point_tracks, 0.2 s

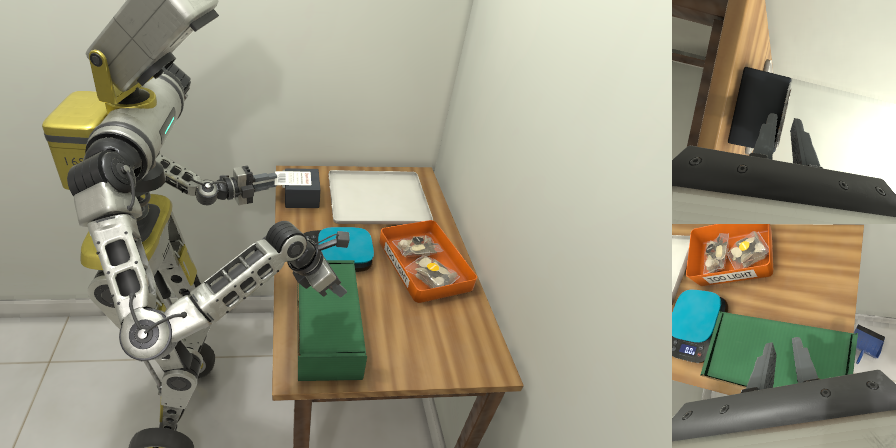R 2 136 1085, 46 50 74, 44 59 -67, 23. L -199 -138 1565, 89 -22 41, 10 -78 -62, 20. Base. Camera 971, 7 -77 -63
0: (308.9, 260.9, 0.997)
1: (331.8, 278.5, 1.100)
2: (340.6, 292.0, 1.071)
10: (234.8, 186.1, 1.516)
11: (271.8, 173.7, 1.553)
12: (271.6, 184.4, 1.577)
base: (0.000, 0.000, 0.000)

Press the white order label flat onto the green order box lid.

10: (236.8, 184.9, 1.521)
11: (273.8, 172.7, 1.558)
12: (273.5, 183.3, 1.583)
